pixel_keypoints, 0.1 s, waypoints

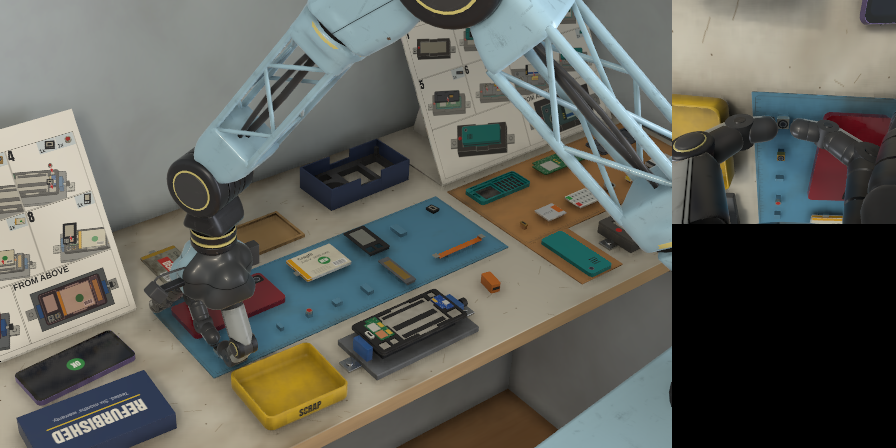R -161 170 1540, -2 83 56, -59 -46 66, 12, tips 0 -19 158, 30 122 160, 0 16 160, -30 125 157. Camera 1872, 1 -83 -56

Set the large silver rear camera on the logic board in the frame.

R380579500388690501378675499t500503500i500504496m500496500r500499500
